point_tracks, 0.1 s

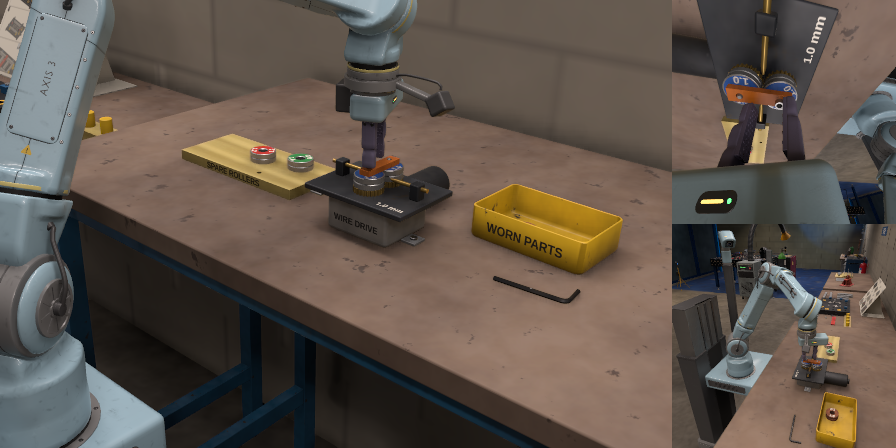R 44 -86 1048, -1 90 43, -31 40 -86, 30. Camera 478, 2 -90 -43
0: (372.3, 62.1, 0.996)
1: (374.6, 149.1, 1.069)
2: (363.9, 162.1, 1.026)

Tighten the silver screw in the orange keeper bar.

0: (372.3, 52.5, 0.990)
1: (373.9, 140.5, 1.063)
2: (363.1, 153.3, 1.020)
